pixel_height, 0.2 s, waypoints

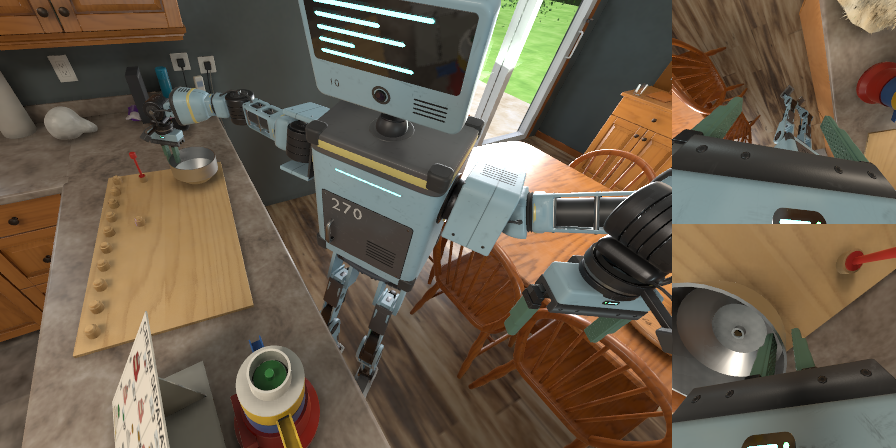R -599 709 1073, -1 100 -1, -99 -1 15, 22. L 345 409 227, 0 100 0, -100 0 7, 110. Base. Camera 797, 4 69 72, 100 -6 0

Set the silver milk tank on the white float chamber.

R173158088500500500480 L553328388 B500500500
